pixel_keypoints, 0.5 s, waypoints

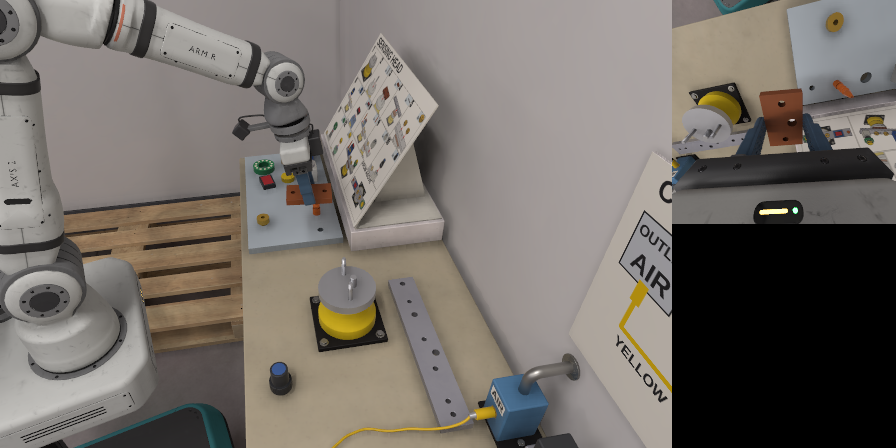R -52 -66 900, 19 75 63, -6 -63 77, 49. Camera 673, -2 -78 -63

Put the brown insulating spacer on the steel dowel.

R477385429477491430499467412
